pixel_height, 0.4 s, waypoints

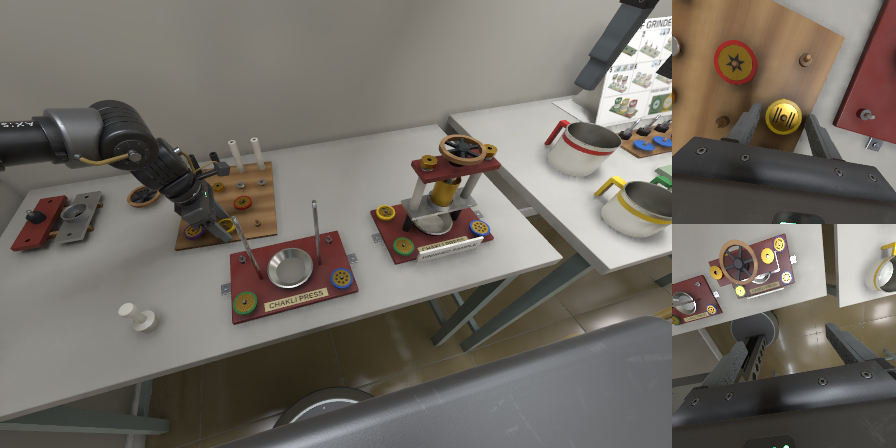R 339 127 327, 0 100 0, 97 0 24, 110. L -273 511 407, 24 97 9, 34 0 -94, 62. Base. Camera 536, 0 78 63, 100 0 0

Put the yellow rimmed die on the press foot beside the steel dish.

R634069409 L223225025500500500476 B500500500
